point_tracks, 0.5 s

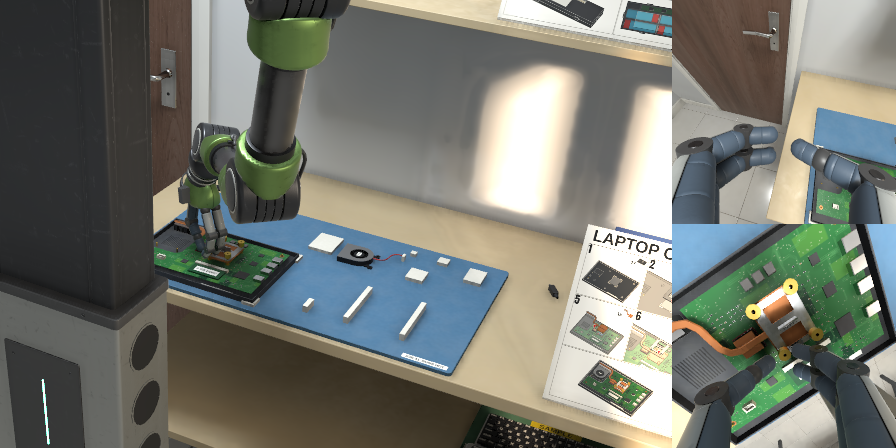R -256 44 1905, 3 93 36, 63 26 -73, 17, tips 0 -18 145, 12 17 147, -12 17 146. L -460 -254 1890, 11 27 96, 97 19 -17, 12, tips 0 15 129, 12 -14 130, -12 -14 131. Base. Camera 1854, 7 -88 -47
0: (199.7, 187.8, 1.861)
1: (199.8, 242.8, 1.918)
2: (209.9, 248.1, 1.891)
3: (0.000, -0.018, 0.145)
4: (0.012, 0.017, 0.147)
5: (-0.012, 0.017, 0.146)
10: (76.8, 66.4, 1.775)
11: (107.0, 94.2, 1.887)
12: (91.6, 91.4, 1.892)
13: (0.000, 0.015, 0.129)
14: (0.012, -0.014, 0.130)
15: (-0.012, -0.014, 0.131)
base: (0.000, 0.000, 0.000)

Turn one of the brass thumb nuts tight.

0: (198.5, 186.9, 1.849)
1: (198.9, 242.2, 1.906)
2: (215.6, 243.2, 1.896)
3: (0.000, -0.017, 0.146)
4: (0.012, 0.016, 0.147)
5: (-0.012, 0.016, 0.147)
10: (76.9, 66.4, 1.775)
11: (107.1, 94.2, 1.887)
12: (91.7, 91.4, 1.893)
15: (-0.012, -0.014, 0.130)
